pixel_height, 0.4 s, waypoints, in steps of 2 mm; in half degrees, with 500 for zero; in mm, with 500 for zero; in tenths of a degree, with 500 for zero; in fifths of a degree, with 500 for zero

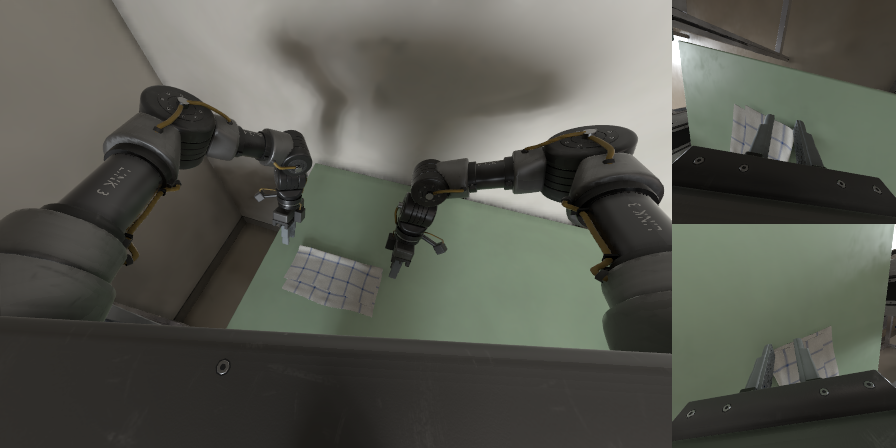R 168 651 250, -13 92 -37, -30 -40 -87, 28. L -149 650 359, -13 92 -38, 30 40 87, 28. Base. Head 3 58. Camera 1513, 0 85 53, 100 0 0

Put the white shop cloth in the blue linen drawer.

R394269433501500500500 L286235433501500500500 B500500500 E499500
